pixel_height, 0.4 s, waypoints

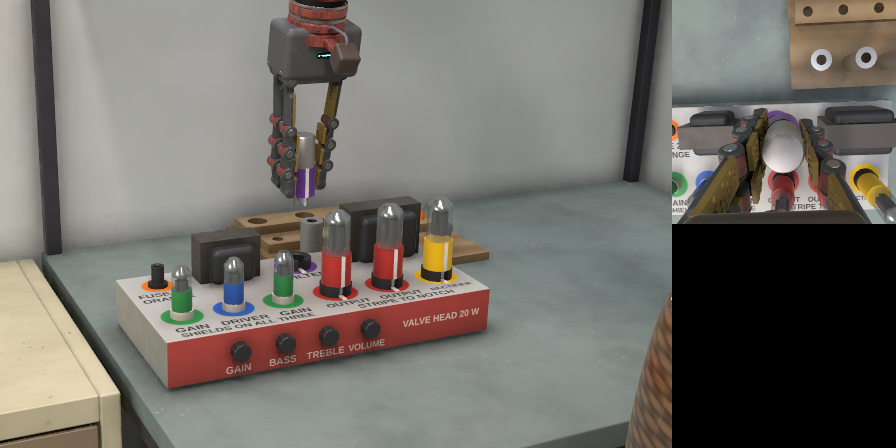R -28 342 1213, -7 99 14, 89 0 45, 31. Base. Camera 505, 1 32 95, 100 -3 0

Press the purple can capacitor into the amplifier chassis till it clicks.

R295217115499500500491 B500500500
